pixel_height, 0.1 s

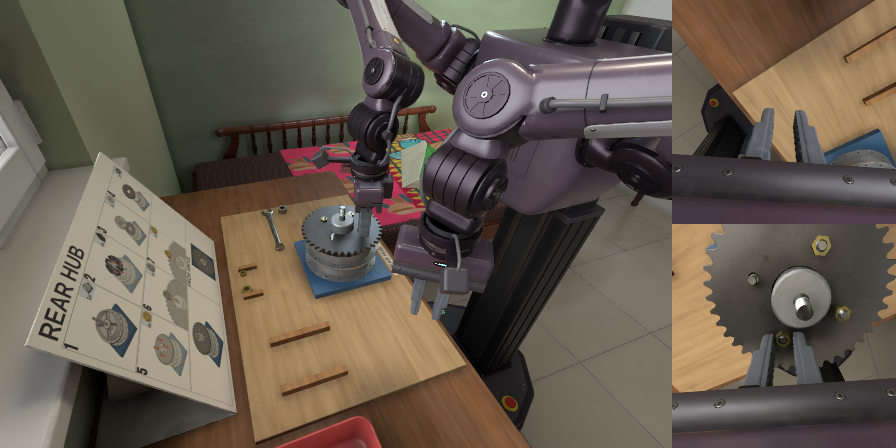R 66 420 535, 1 100 0, 1 0 100, 18. L 137 384 308, 0 100 0, -96 0 29, 19. Base. Camera 552, 1 61 79, 100 -2 0

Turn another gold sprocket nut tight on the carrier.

R362225132499447500489 L425306168 B500500500
